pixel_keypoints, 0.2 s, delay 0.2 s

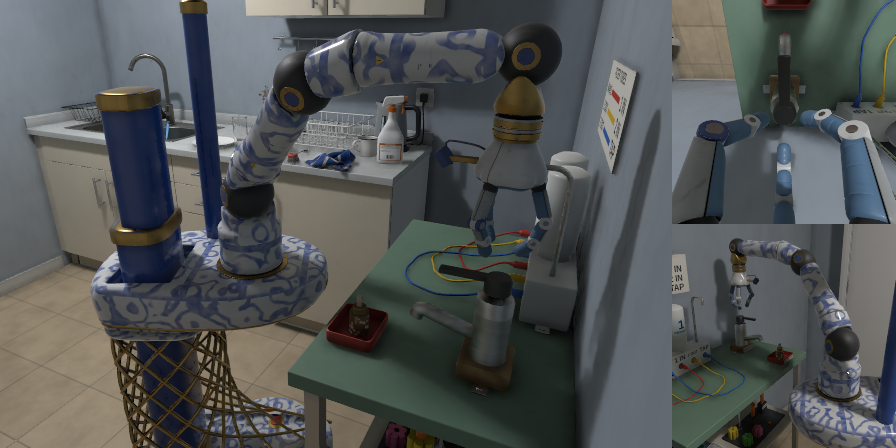R 232 26 657, -1 92 39, 81 -22 54, 42, tips 0 -28 146, 26 15 147, -26 15 147. Base. Camera 501, 1 -92 -39

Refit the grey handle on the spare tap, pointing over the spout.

R621343529585477508636455545t500473500i523513500m478513500 B500500500
